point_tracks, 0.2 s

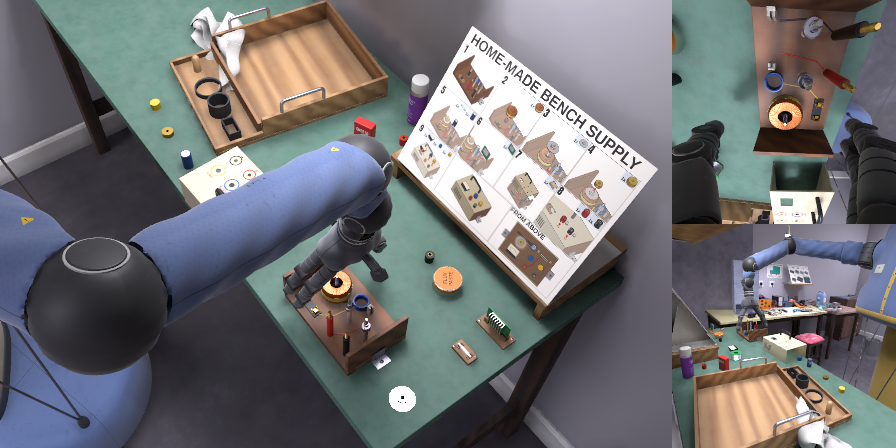R 3 80 1272, -15 40 90, -82 46 -34, 152, tips 0 -91 177, 15 90 178, -15 90 178. Base. Camera 1159, 0 -59 -80
0: (348.1, 243.0, 1.163)
1: (375.6, 245.4, 1.301)
2: (296.0, 292.1, 1.242)
3: (0.000, -0.091, 0.177)
4: (0.015, 0.090, 0.178)
5: (-0.015, 0.090, 0.178)
base: (0.000, 0.000, 0.000)

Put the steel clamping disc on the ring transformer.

0: (348.4, 240.1, 1.155)
1: (373.5, 244.3, 1.291)
2: (298.8, 288.1, 1.236)
3: (0.000, -0.079, 0.177)
4: (0.015, 0.078, 0.178)
5: (-0.015, 0.079, 0.178)
